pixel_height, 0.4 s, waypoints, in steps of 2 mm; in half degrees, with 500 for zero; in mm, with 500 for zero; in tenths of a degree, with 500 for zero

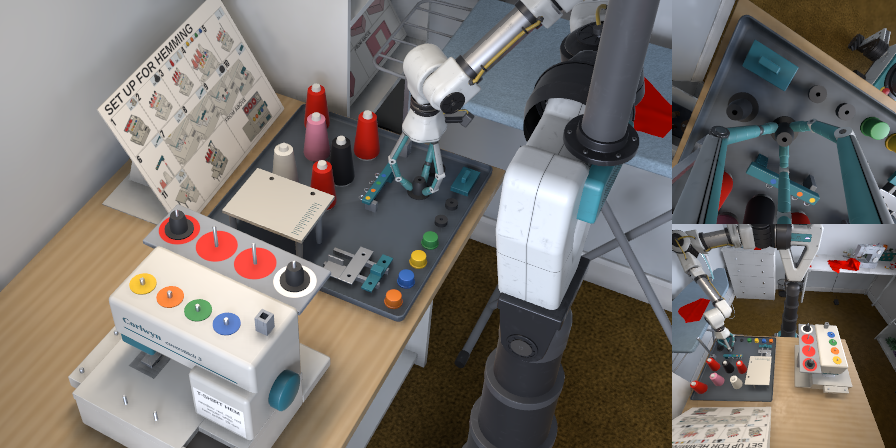R 167 1460 1499, 0 100 0, -45 0 -89, 22, tips 0 -17 199, 15 8 199, -16 9 199. Base. Camera 2243, 0 72 69, 100 0 0

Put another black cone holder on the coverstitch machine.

R418176405500500500485t500509497i487493495m513492495 B500500500
